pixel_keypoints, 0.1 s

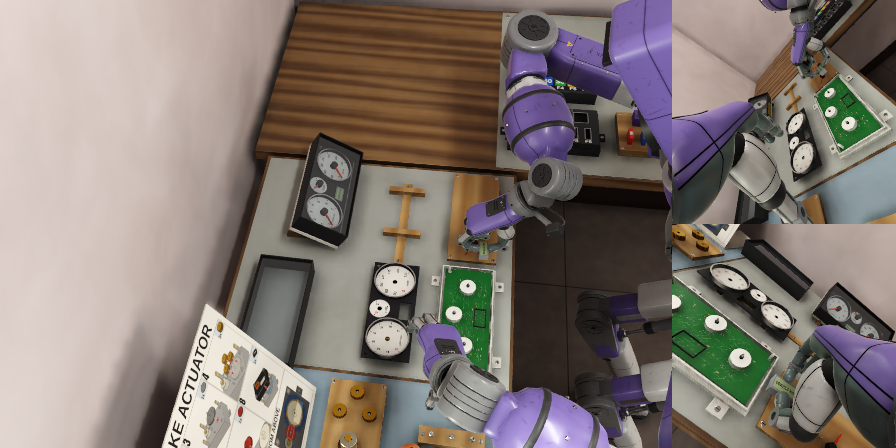R 281 50 1424, 6 60 80, -100 -1 9, 6, tips 18 32 106, 18 61 108, 6 44 63, -10 43 56. L 146 222 1168, -21 47 86, -1 88 -48, 96, tips 15 12 123, 21 -106 124, 4 -106 125, -13 -107 122. Camera 1996, -6 -60 -80

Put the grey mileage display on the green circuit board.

R650517476649573478639572478t500509496i502490495m500500500r500500500 L618671500593764500590657500
